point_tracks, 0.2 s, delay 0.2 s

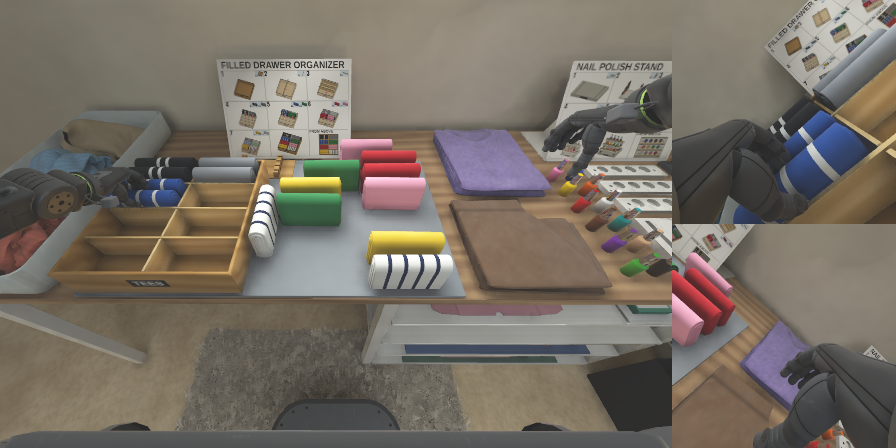R 419 -123 470, 1 64 77, 0 -77 64, 63, tips 12 1 105, 18 77 106, 4 77 106, -10 77 102, -23 78 90. L -482 -73 623, 0 38 92, 0 92 -38, 36, tips 12 -13 104, 18 -62 105, 3 -62 105, -10 -62 102, -23 -58 92. Base. Head 0 50. Camera 546, 0 -64 -77
0: (615.2, 89.6, 0.378)
1: (573.7, 171.2, 0.444)
2: (548.4, 144.2, 0.496)
3: (0.012, 0.001, 0.105)
4: (0.018, 0.077, 0.106)
5: (0.004, 0.077, 0.106)
6: (-0.010, 0.077, 0.102)
7: (-0.023, 0.078, 0.090)
10: (96.7, 164.3, 0.512)
11: (135.7, 203.5, 0.612)
12: (142.4, 183.5, 0.633)
13: (0.012, -0.013, 0.104)
14: (0.018, -0.062, 0.105)
15: (0.003, -0.062, 0.105)
16: (-0.010, -0.062, 0.102)
17: (-0.023, -0.058, 0.092)
base: (0.000, 0.000, 0.000)
head: (0.001, 0.879)

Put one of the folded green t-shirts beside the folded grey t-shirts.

0: (615.6, 89.5, 0.377)
1: (573.8, 171.2, 0.444)
2: (548.7, 144.3, 0.496)
3: (0.013, 0.002, 0.105)
4: (0.018, 0.077, 0.105)
7: (-0.023, 0.078, 0.091)
10: (88.0, 141.4, 0.471)
11: (129.7, 192.1, 0.566)
12: (140.3, 162.7, 0.597)
13: (0.012, -0.002, 0.105)
14: (0.018, -0.076, 0.105)
15: (0.003, -0.076, 0.105)
16: (-0.010, -0.076, 0.102)
17: (-0.023, -0.077, 0.091)
